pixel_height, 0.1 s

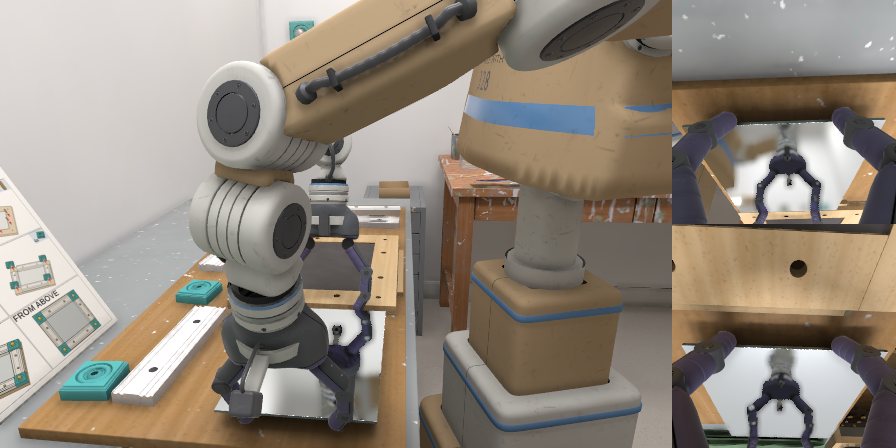R -22 327 639, -4 96 -28, 99 0 -14, 76, tips 0 -46 146, 0 46 146. L -55 325 394, 3 96 28, -99 0 13, 76, tips 0 47 146, 0 -46 147. Base. Camera 374, -1 30 95, 100 3 0

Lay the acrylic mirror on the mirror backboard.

R326300052499500500499t500500500i500500501 L289407053501501500500t500500499i500500500
